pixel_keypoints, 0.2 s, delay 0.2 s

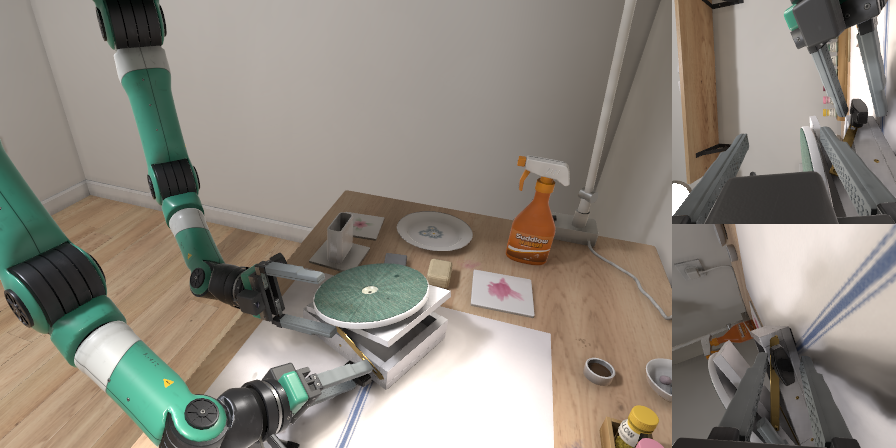R 27 219 642, 73 -2 68, -48 69 54, 35. L -21 117 646, 81 7 -58, 19 91 37, 80. Base. Camera 553, 0 -86 -52

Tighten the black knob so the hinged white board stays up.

R447763491526712489504742495 L422600496486664498473578496 B500500500
